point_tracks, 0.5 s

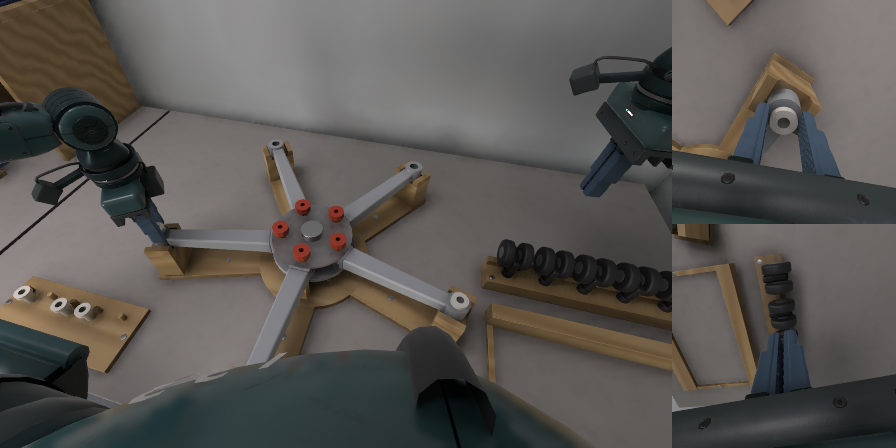R 361 -54 440, -2 67 74, 17 -73 66, 3. L -312 6 545, 0 64 77, -38 -71 59, 29. Base. Head 15 49. Camera 532, 0 -66 -76
0: (660.8, 102.4, 0.351)
1: (596.5, 189.7, 0.432)
2: (590.3, 179.0, 0.447)
10: (118.3, 173.7, 0.453)
11: (154.3, 216.7, 0.559)
12: (155.6, 237.0, 0.530)
base: (0.000, 0.000, 0.000)
head: (0.261, 0.857)

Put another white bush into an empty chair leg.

0: (660.6, 102.5, 0.351)
1: (596.9, 190.6, 0.431)
2: (589.8, 178.4, 0.449)
10: (112.4, 164.2, 0.441)
11: (150.5, 209.9, 0.547)
12: (151.6, 230.2, 0.518)
